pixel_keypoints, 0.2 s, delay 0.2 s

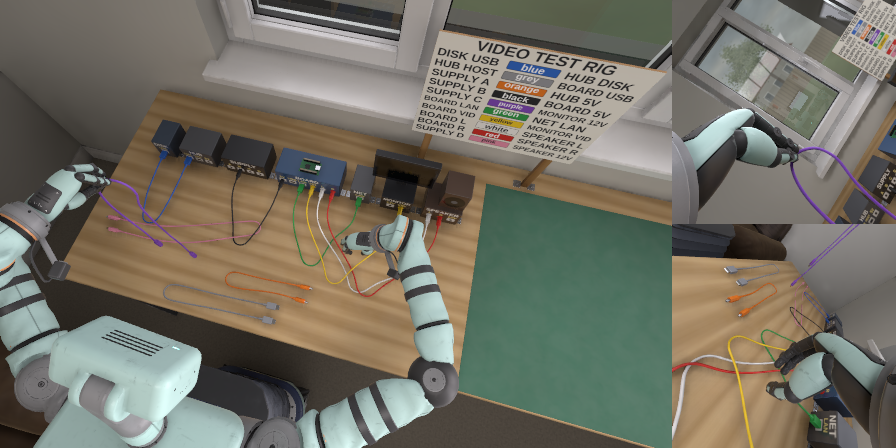R 55 70 989, 3 32 95, -97 -23 11, 20, tips 13 23 104, 20 56 105, 6 56 106. L -402 -75 656, 18 -28 94, -46 82 34, 0, tips 13 -34 105, 20 -38 104, 6 -40 106. Base. Camera 1792, -1 -38 -93

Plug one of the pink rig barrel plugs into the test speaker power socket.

R521519500528543500512535500t500499500i500500500m500501500 L204456500265443501268424499t501487496i499502499m498506497
